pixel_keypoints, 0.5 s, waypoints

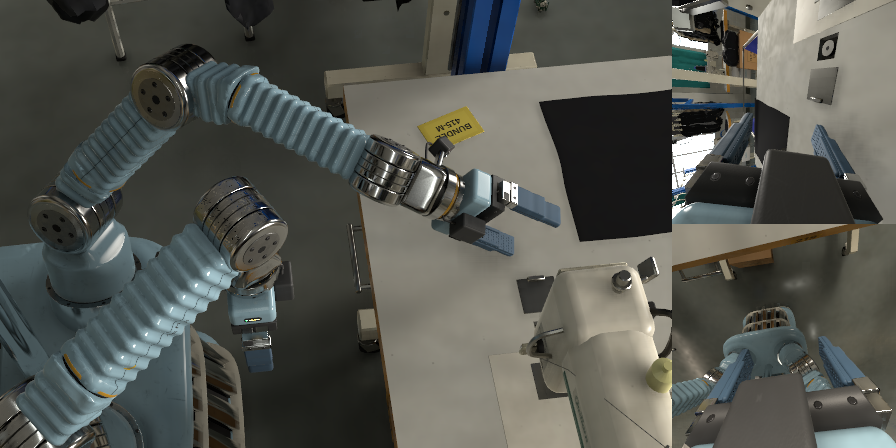R -93 116 1152, 0 52 85, 11 85 -52, 94. L 253 8 1298, 87 33 37, -49 42 77, 85. Camera 1964, -1 -52 -85

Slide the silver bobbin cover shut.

R413573500417582500424712500 L642494500689562501742516501
